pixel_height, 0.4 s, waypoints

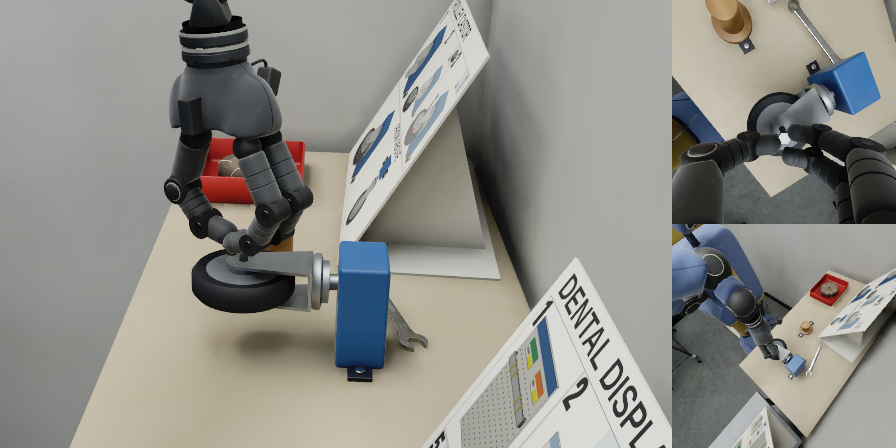R -75 379 834, 12 99 -3, 82 -12 -56, 3, tips 0 -15 159, 15 13 160, -15 8 159. Base. Camera 494, 2 39 92, 100 -4 0

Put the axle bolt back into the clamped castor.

R238256103500500500498t500501499i500496498m500500500 B500500500
